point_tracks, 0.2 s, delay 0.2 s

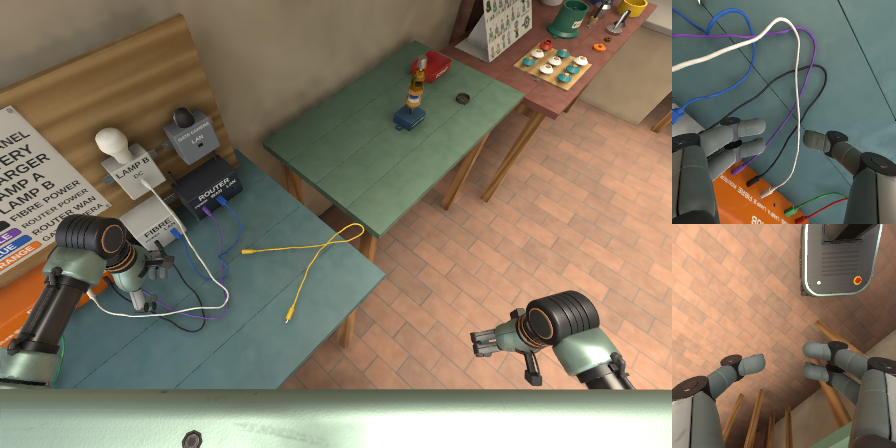R 342 264 704, 0 52 85, -100 0 0, 36, tips 0 -27 130, 12 26 131, -12 26 131. L -397 143 740, 0 52 85, 8 85 -52, 36, tips 0 27 129, 12 -26 130, -12 -26 131. Base. Head 0 58. Camera 817, 0 -52 -85
0: (523.5, 334.0, 0.601)
1: (509.4, 347.3, 0.704)
2: (483.0, 347.3, 0.704)
3: (0.000, -0.027, 0.130)
4: (0.012, 0.026, 0.131)
5: (-0.012, 0.026, 0.131)
10: (128.6, 264.7, 0.638)
11: (154.5, 299.2, 0.725)
12: (159.4, 275.3, 0.755)
13: (0.000, 0.027, 0.129)
14: (0.012, -0.026, 0.130)
15: (-0.012, -0.026, 0.131)
base: (0.000, 0.000, 0.000)
head: (0.001, 1.020)

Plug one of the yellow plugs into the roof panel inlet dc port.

0: (523.8, 334.0, 0.602)
1: (509.6, 347.3, 0.704)
2: (483.2, 347.3, 0.704)
3: (0.000, -0.028, 0.131)
4: (0.012, 0.027, 0.131)
10: (178.0, 250.3, 0.658)
11: (204.9, 283.1, 0.749)
12: (193.5, 265.2, 0.772)
14: (0.012, -0.026, 0.131)
15: (-0.012, -0.026, 0.130)
head: (-0.001, 1.018)
